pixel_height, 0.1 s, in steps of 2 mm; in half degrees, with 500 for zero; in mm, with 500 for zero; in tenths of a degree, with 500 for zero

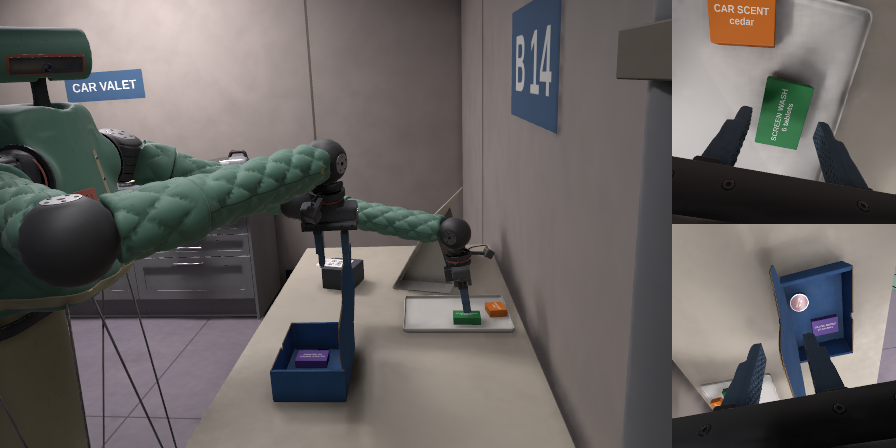R -28 359 1092, 2 99 14, -99 0 12, 38. L 325 638 1468, 14 99 -2, -16 0 -99, 62. Base. Camera 1497, -2 25 97, 100 7 0

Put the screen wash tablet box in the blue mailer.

R333259568500500500500 L465314412500500500501
